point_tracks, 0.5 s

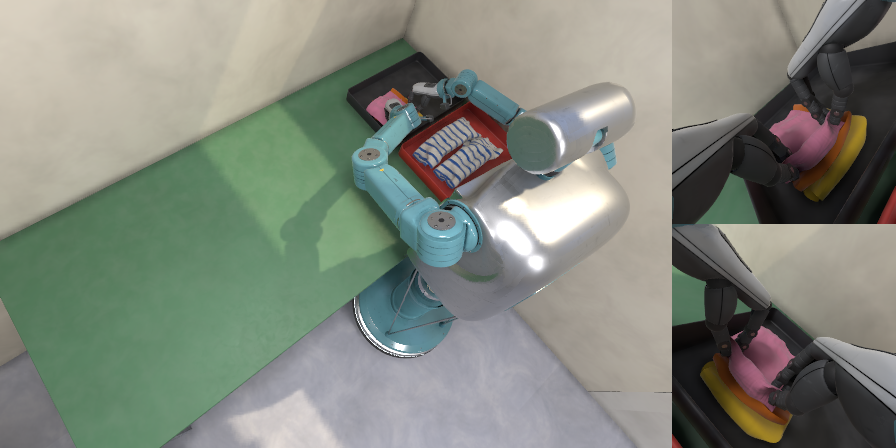R 281 -428 1415, -26 46 85, -75 -66 12, 0, tips 15 35 125, 21 50 125, 4 49 126. L 206 -376 1390, 3 26 96, 32 91 -26, 1, tips 15 -37 126, 22 -51 126, 4 -53 126. Base. Camera 1939, 13 -39 -91
0: (425.8, 82.6, 1.313)
1: (412.8, 109.3, 1.414)
2: (408.6, 105.9, 1.416)
3: (0.015, 0.035, 0.125)
4: (0.021, 0.050, 0.125)
5: (0.004, 0.049, 0.126)
10: (395.7, 101.0, 1.274)
11: (392.6, 122.1, 1.387)
12: (390.6, 117.4, 1.393)
13: (0.015, -0.037, 0.126)
14: (0.022, -0.051, 0.126)
15: (0.004, -0.053, 0.126)
base: (0.000, 0.000, 0.000)

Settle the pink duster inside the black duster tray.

0: (426.4, 81.1, 1.308)
1: (413.3, 108.0, 1.409)
2: (409.1, 104.6, 1.411)
3: (0.016, 0.051, 0.119)
4: (0.020, 0.041, 0.121)
5: (0.005, 0.044, 0.123)
10: (396.1, 99.7, 1.269)
11: (392.8, 121.0, 1.382)
12: (390.9, 116.3, 1.387)
13: (0.017, -0.057, 0.119)
14: (0.020, -0.039, 0.121)
15: (0.004, -0.047, 0.123)
